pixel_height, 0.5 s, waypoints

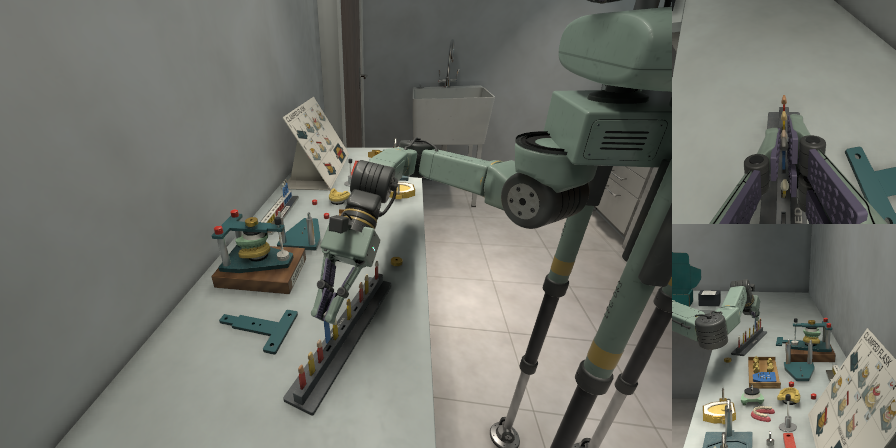R -36 393 427, -37 62 -69, -88 0 47, 6. Base. Camera 503, -3 48 88, 100 5 0

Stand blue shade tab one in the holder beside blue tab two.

R307237229500516500494 B500500500
